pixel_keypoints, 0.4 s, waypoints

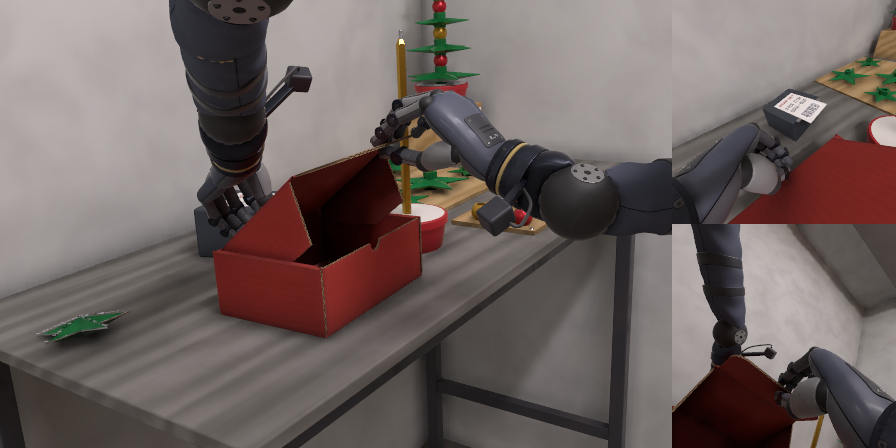R 56 -88 841, -69 14 71, -30 -95 -10, 0, tips 15 41 124, 21 54 125, 4 54 126, -13 55 121, -30 50 109. L -87 1 977, 39 76 51, 62 18 -76, 0, tips 14 -47 121, 21 -57 126, 4 -57 125, -12 -57 121, -27 -59 110. Base. Camera 1148, -6 -96 -28

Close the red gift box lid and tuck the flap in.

R626386521544435518538410518t501506498i500496498m500497499r501498499l503500500 L392391503442507496428500508t504522506i500501500m500500500r500500500l500500500 B500500500
